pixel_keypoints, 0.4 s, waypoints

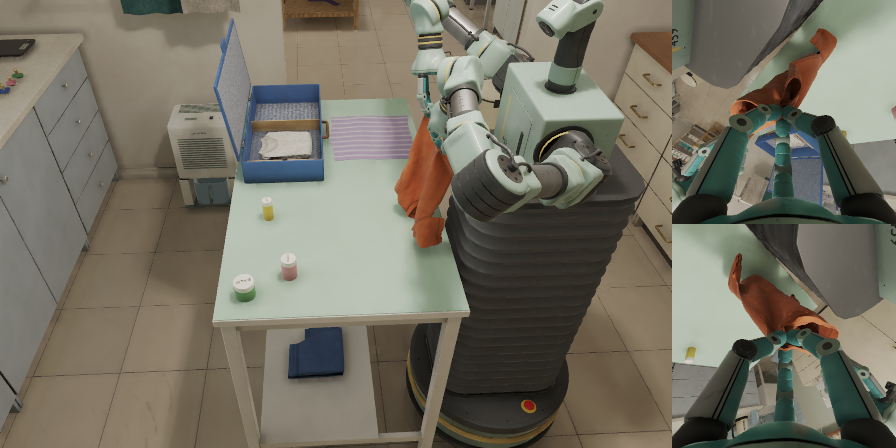R 242 -284 1355, 8 95 30, 27 27 -93, 3, tips 0 -5 148, 8 7 148, -10 8 148. L 249 -179 1238, 5 41 91, -19 90 -40, 2, tips 0 6 149, 8 -7 149, -8 -7 149. Base. Camera 1855, -1 -75 -66

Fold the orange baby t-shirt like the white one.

R590260503590333500593334505t500510495i489491493m511492493 L611339503603390504604382501t500487493i486510491m514510492 B500500500
